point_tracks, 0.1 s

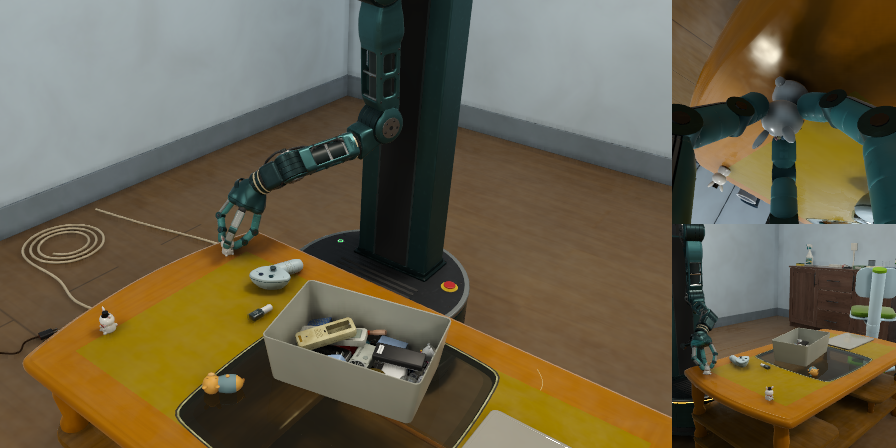R -259 41 1660, -42 89 16, 79 45 -43, 25, tips 0 -21 152, 17 10 153, -19 11 153. Camera 905, 2 -87 -50
0: (248.2, 195.7, 1.641)
1: (221.8, 235.8, 1.670)
2: (235.0, 244.3, 1.651)
3: (0.000, -0.021, 0.152)
4: (0.017, 0.010, 0.153)
5: (-0.019, 0.011, 0.153)

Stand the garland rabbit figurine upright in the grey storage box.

0: (248.2, 195.7, 1.641)
1: (224.2, 237.3, 1.666)
2: (232.6, 242.7, 1.654)
3: (0.000, -0.012, 0.148)
4: (0.003, 0.002, 0.145)
5: (-0.005, 0.003, 0.146)
